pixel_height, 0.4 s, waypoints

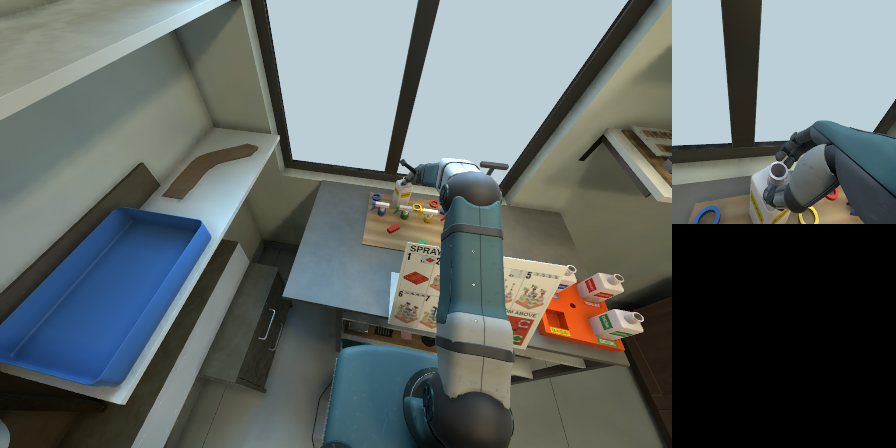R 294 706 779, -36 86 35, 69 0 72, 35, tips 15 22 124, 24 73 125, 6 72 125. Base. Camera 855, 0 79 61, 100 0 0

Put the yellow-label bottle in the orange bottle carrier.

R406179148500500500488t500506500i500494500m500492500
